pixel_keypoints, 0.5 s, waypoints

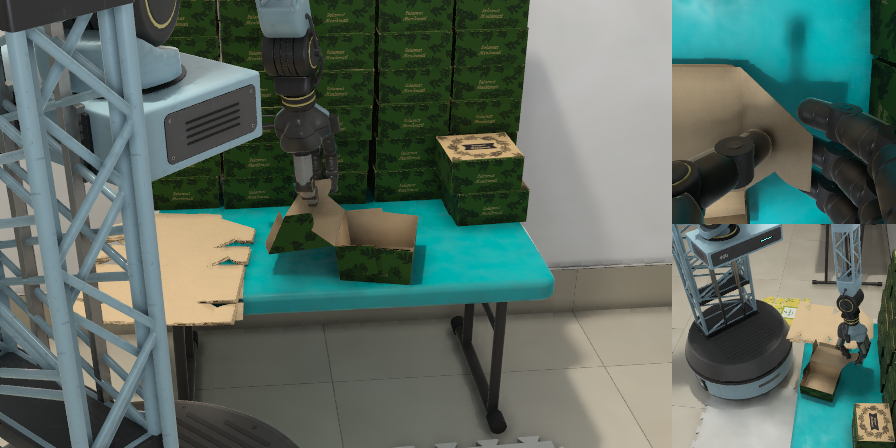R -41 -66 1860, 13 81 57, 14 -58 80, 19, tips 0 -22 176, 30 19 178, 0 20 178, -30 19 178. Camera 1273, 0 -89 -45

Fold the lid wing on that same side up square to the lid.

R466362487474448495475439487t500508500i500491500m500489499r500491500
